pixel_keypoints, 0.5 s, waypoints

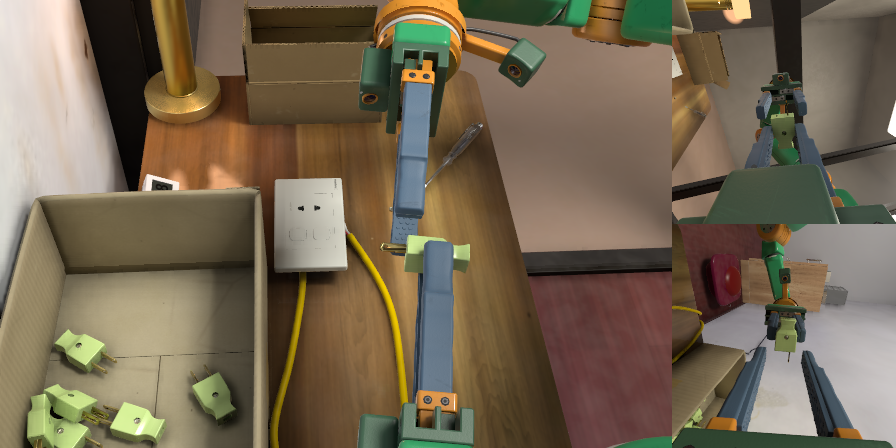R 47 -3 545, -10 86 -50, 1 -50 -86, 40. L 63 32 523, 9 -86 50, 1 -50 -87, 25. Camera 642, 1 -66 -75

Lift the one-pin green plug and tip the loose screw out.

R604236524593468526601396528 L596850507601561529597583488
